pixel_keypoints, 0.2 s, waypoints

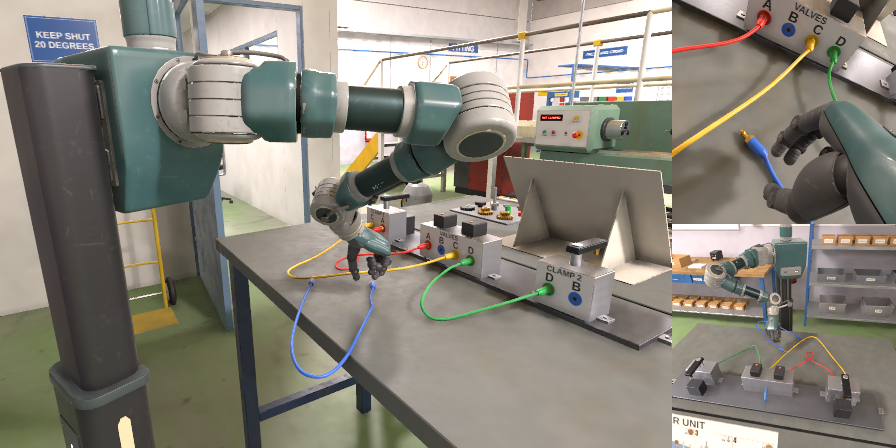R 65 111 969, -7 89 45, 91 -12 39, 26, tips 15 26 124, 24 67 125, 6 67 125, -10 40 66, -21 39 60. Base. Camera 415, -2 -97 -26

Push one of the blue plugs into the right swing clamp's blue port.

R534502507521575507537571502t500500500i500500500m500500500r500500500l500500500 B500500500
